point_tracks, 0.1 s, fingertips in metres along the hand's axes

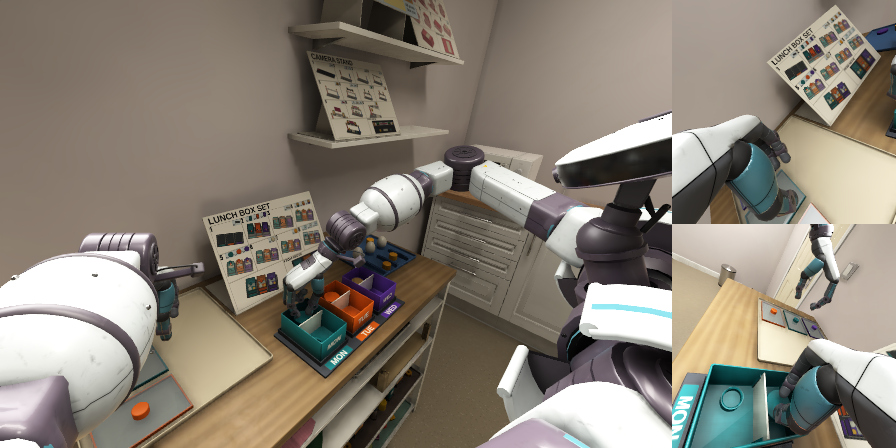R -92 236 818, -8 91 40, -93 7 -35, 3, tips 22 41 153, 24 74 155, 9 54 93. L -359 206 634, -7 91 41, 41 40 -82, 43, tips 22 -26 153, 34 -90 155, 9 -90 154. Base. Camera 628, 7 -91 -41
0: (303.0, 272.3, 0.770)
1: (305.5, 308.8, 0.822)
2: (297.3, 310.3, 0.814)
3 thumb: (0.022, 0.041, 0.153)
4 index: (0.024, 0.074, 0.155)
5 middle: (0.009, 0.054, 0.093)
10: (155.7, 272.4, 0.585)
11: (164.4, 330.7, 0.608)
12: (166.1, 310.6, 0.660)
13 thumb: (0.022, -0.026, 0.153)
14 index: (0.034, -0.090, 0.155)
15 middle: (0.009, -0.090, 0.154)
base: (0.000, 0.000, 0.000)

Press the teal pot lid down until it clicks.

0: (302.9, 274.5, 0.774)
1: (305.7, 310.7, 0.827)
2: (297.4, 312.2, 0.818)
3 thumb: (0.021, 0.042, 0.154)
4 index: (0.024, 0.075, 0.155)
10: (155.3, 272.5, 0.586)
11: (164.0, 330.8, 0.609)
12: (165.8, 310.6, 0.662)
14 index: (0.034, -0.090, 0.154)
